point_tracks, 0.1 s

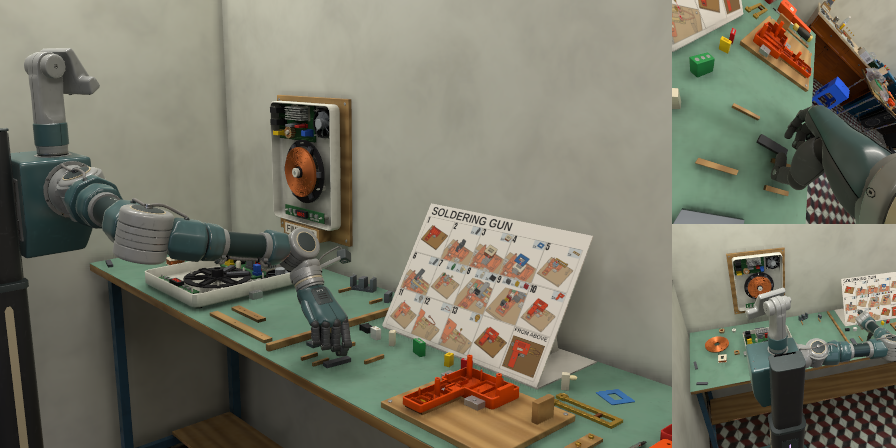R -7 258 1497, 2 97 22, 52 18 -83, 13, tips 17 27 106, 17 67 108, 6 43 74, -10 41 66, -22 39 60. Base. Camera 605, -1 -98 -22
0: (330.2, 295.5, 1.471)
1: (327.3, 350.6, 1.511)
2: (336.1, 356.1, 1.483)
3: (0.017, 0.027, 0.106)
4: (0.017, 0.067, 0.108)
5: (0.006, 0.043, 0.074)
6: (-0.010, 0.041, 0.066)
7: (-0.022, 0.039, 0.060)
base: (0.000, 0.000, 0.000)

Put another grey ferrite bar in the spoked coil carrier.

0: (337.0, 303.6, 1.480)
1: (333.7, 358.1, 1.520)
2: (342.7, 363.6, 1.493)
3: (0.017, 0.026, 0.106)
4: (0.018, 0.067, 0.108)
7: (-0.021, 0.040, 0.060)
